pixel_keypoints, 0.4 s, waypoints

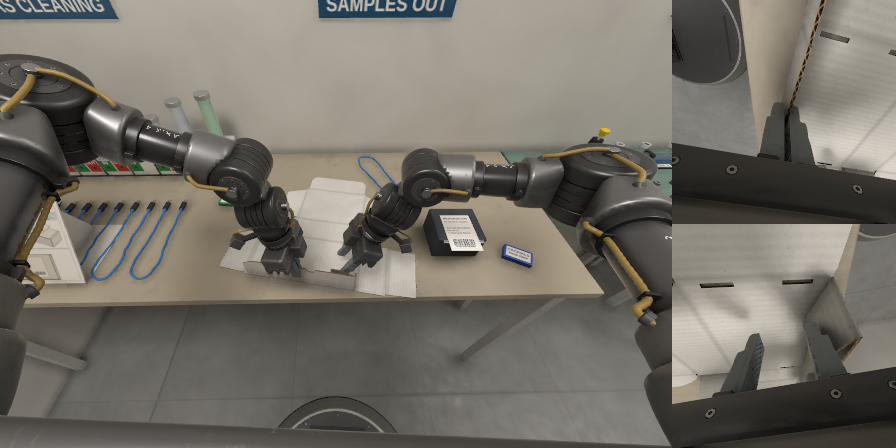R 19 91 639, -46 60 65, 6 76 -65, 45. L -92 109 613, 18 66 73, 18 -75 64, 2. Base. Head 2 49. Camera 592, 0 -65 -76

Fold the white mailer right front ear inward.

R532514498504541497506574496 L444525520461568512460576520 B500500500
